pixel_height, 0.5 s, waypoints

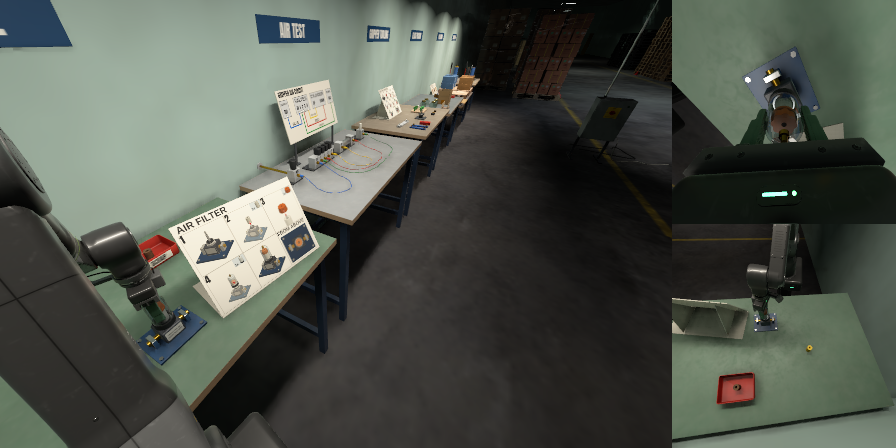R -463 569 411, 0 100 0, -63 0 78, 47. Base. Camera 677, 0 58 81, 100 0 0

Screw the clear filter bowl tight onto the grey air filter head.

R156309108500543500511 B500500500
